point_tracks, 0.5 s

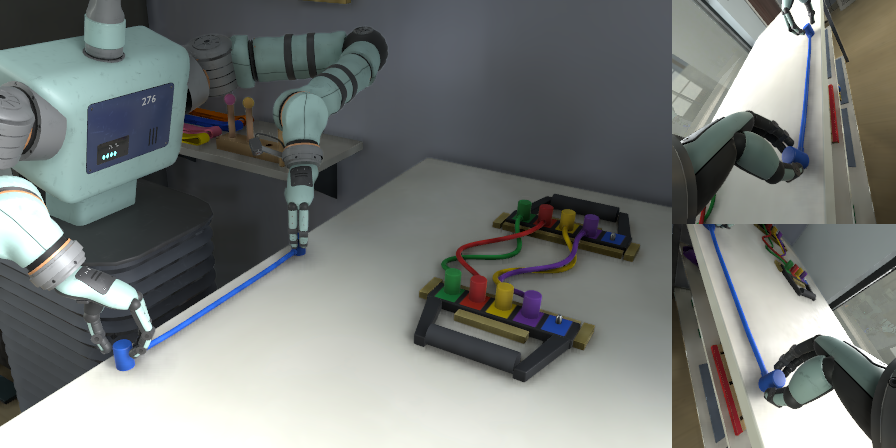R -262 148 822, 0 90 43, 100 2 -6, 24, tips 13 20 105, 20 56 105, 6 56 106. L -61 21 1091, 0 90 43, -10 -43 90, 23, tips 13 -21 105, 20 -57 106, 6 -56 106. Base. Camera 516, 0 -90 -43
0: (106.3, 257.7, 0.771)
1: (103.4, 343.6, 0.823)
2: (138.4, 344.9, 0.821)
3: (0.013, 0.020, 0.105)
4: (0.020, 0.056, 0.105)
5: (0.006, 0.056, 0.106)
10: (295.5, 166.4, 1.040)
11: (296.7, 229.9, 1.111)
12: (298.1, 241.7, 1.072)
13: (0.013, -0.021, 0.105)
14: (0.020, -0.057, 0.106)
15: (0.006, -0.056, 0.106)
base: (0.000, 0.000, 0.000)

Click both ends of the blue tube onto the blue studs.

0: (106.6, 260.9, 0.773)
1: (113.0, 346.6, 0.825)
2: (129.4, 347.2, 0.824)
3: (0.015, 0.044, 0.097)
4: (0.018, 0.042, 0.102)
5: (0.005, 0.041, 0.100)
10: (295.2, 169.5, 1.043)
11: (296.9, 235.7, 1.103)
12: (297.6, 241.3, 1.085)
13: (0.015, -0.047, 0.095)
14: (0.018, -0.041, 0.101)
15: (0.005, -0.041, 0.100)
